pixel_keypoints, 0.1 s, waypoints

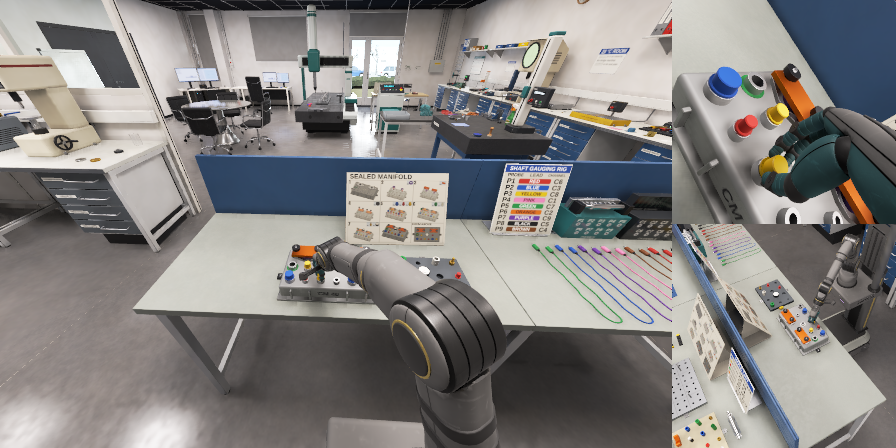R -50 163 712, 0 81 59, -30 -56 77, 14, tips 13 25 104, 20 51 105, 4 51 104. Base. Camera 639, 0 -81 -59

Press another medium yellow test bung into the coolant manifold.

R484529491487580486483564497t500498500i500503500m500503500 B500500500
